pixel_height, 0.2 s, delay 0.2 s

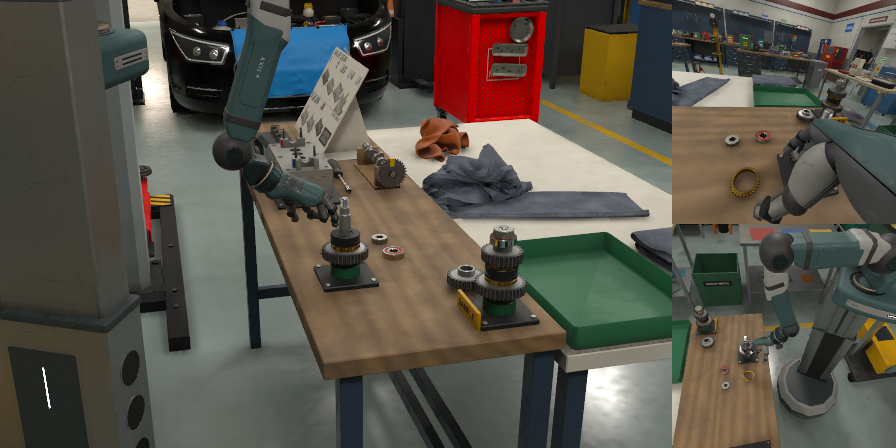R -53 597 1572, 19 85 48, 93 0 -37, 50, tips 16 2 125, 15 90 125, 6 44 74. Base. Camera 698, -1 36 93, 100 2 0

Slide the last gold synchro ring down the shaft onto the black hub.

R329225075500494500501t500500500i500500500m500500500 B500500500
